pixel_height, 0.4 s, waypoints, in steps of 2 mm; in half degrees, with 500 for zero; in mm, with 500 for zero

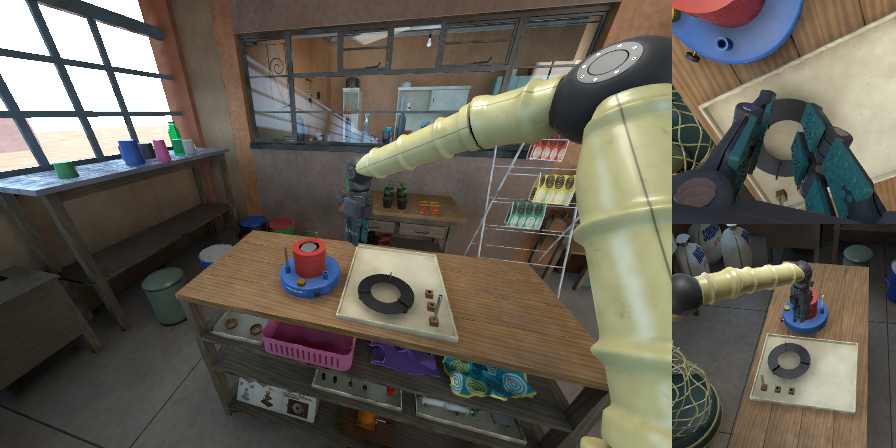R 73 386 684, 0 100 2, 82 -1 57, 28. Camera 1435, 0 44 90, 100 0 0

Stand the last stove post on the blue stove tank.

R401256519499500500504
